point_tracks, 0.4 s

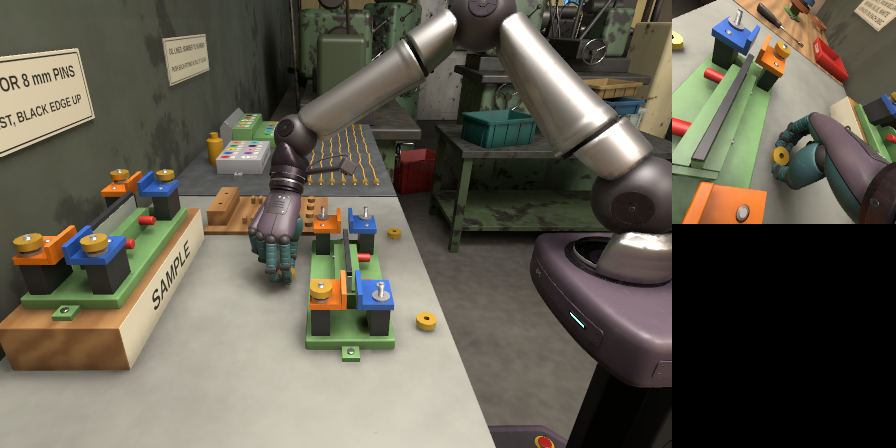R -86 81 720, -1 90 44, -24 43 -87, 22, tips 14 27 124, 24 64 126, 6 65 125, -10 40 63, -21 39 57. Base. Camera 408, 1 -90 -44
0: (282.3, 206.7, 0.667)
1: (289.6, 263.7, 0.739)
2: (281.1, 276.5, 0.702)
3: (0.014, 0.027, 0.124)
4: (0.024, 0.064, 0.126)
5: (0.006, 0.065, 0.125)
6: (-0.010, 0.040, 0.063)
7: (-0.021, 0.039, 0.057)
base: (0.000, 0.000, 0.000)

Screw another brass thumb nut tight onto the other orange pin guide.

0: (291.7, 165.4, 0.663)
1: (295.3, 228.6, 0.728)
2: (293.1, 235.8, 0.703)
3: (0.016, 0.038, 0.122)
4: (0.023, 0.057, 0.124)
5: (0.006, 0.060, 0.123)
6: (-0.010, 0.040, 0.058)
7: (-0.021, 0.040, 0.053)
